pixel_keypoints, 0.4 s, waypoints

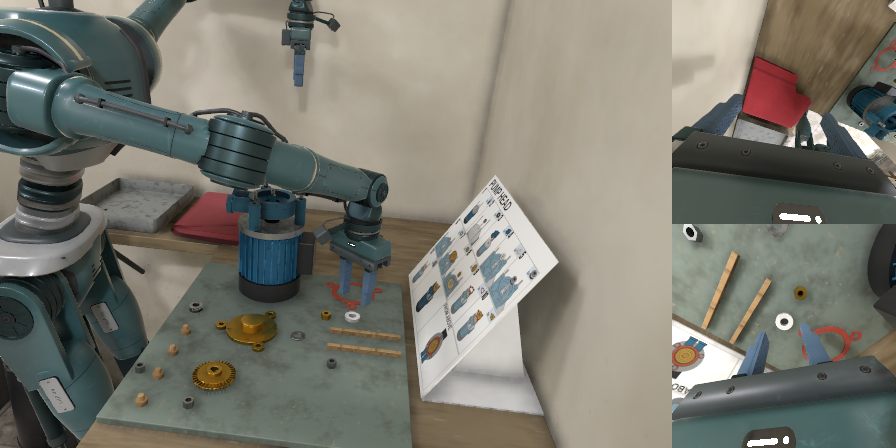R 37 130 974, -8 93 37, -70 -31 64, 45. L -96 -367 1297, -8 92 38, 10 38 -92, 110. Base. Camera 553, 8 -92 -38

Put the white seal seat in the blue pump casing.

R521545517528639517503618516 L464206500 B500500500
